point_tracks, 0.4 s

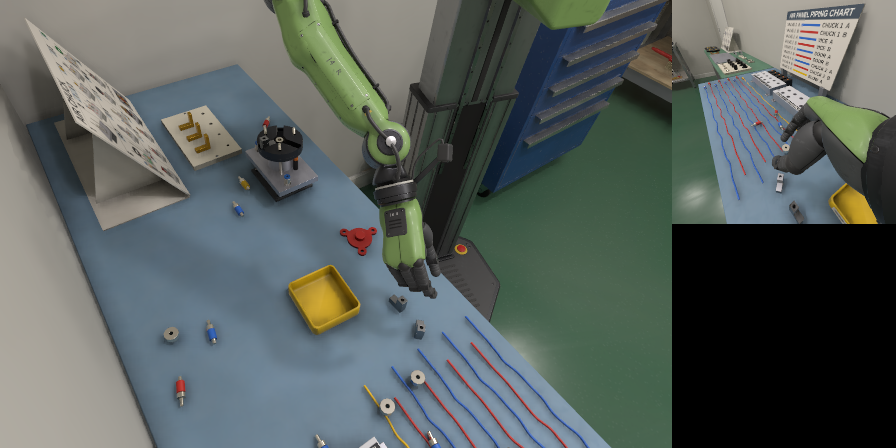R 152 89 711, 48 69 54, -27 70 -66, 15, tips 15 25 124, 15 68 126, 7 43 74, -10 40 66. Base. Camera 758, 6 -65 -76
0: (401.3, 226.8, 0.647)
1: (433.3, 270.9, 0.723)
2: (430.3, 288.5, 0.700)
3: (0.015, 0.025, 0.124)
4: (0.015, 0.068, 0.126)
5: (0.007, 0.043, 0.074)
6: (-0.010, 0.040, 0.066)
base: (0.000, 0.000, 0.000)

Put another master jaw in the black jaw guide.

0: (393.5, 222.8, 0.667)
1: (416.6, 277.4, 0.735)
2: (407.9, 292.0, 0.712)
base: (0.000, 0.000, 0.001)
